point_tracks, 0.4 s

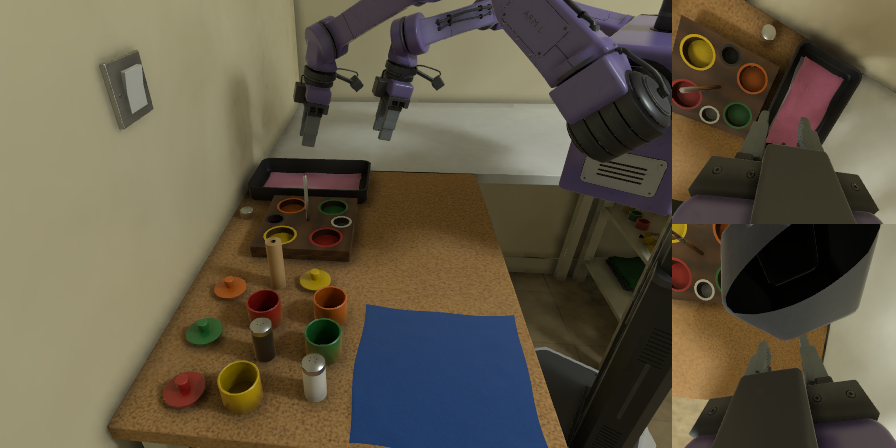R 108 -218 996, -22 81 55, -15 -58 80, 42. L -65 -200 977, -22 81 55, -15 -58 80, 42. Base. Camera 532, -3 -84 -55
0: (396.8, 77.8, 0.930)
1: (384.8, 134.7, 0.971)
2: (378.4, 123.8, 1.021)
10: (316.9, 83.2, 0.911)
11: (305.3, 129.5, 1.002)
12: (308.0, 141.0, 0.953)
base: (0.000, 0.000, 0.000)

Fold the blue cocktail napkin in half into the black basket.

0: (409.9, 64.1, 0.939)
1: (409.6, 122.3, 0.976)
2: (393.8, 113.3, 1.026)
10: (337.6, 75.3, 0.876)
11: (327.1, 126.5, 0.965)
12: (340.2, 137.0, 0.915)
